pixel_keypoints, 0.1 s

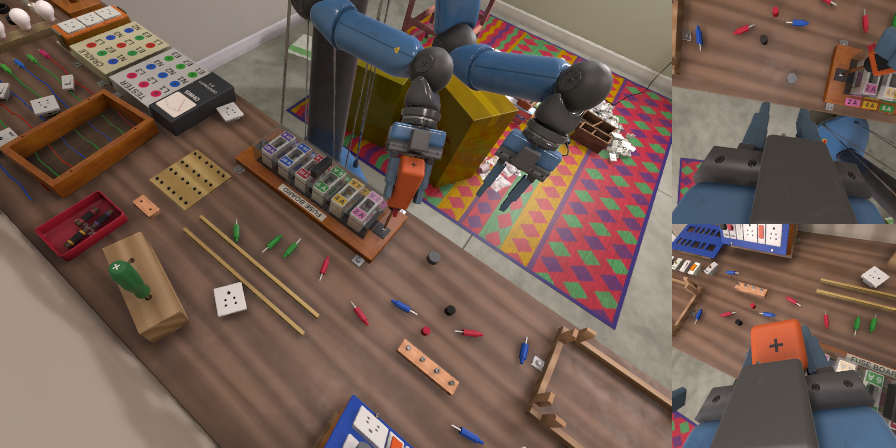R 125 -55 631, -19 97 15, -98 -19 -2, 46. L 310 -53 662, -36 74 57, -78 -58 26, 40. Base. Camera 1529, 11 -52 -85

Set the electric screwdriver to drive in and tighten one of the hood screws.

R578363510579463509549454510 L698380500642447500670472500 B500500500
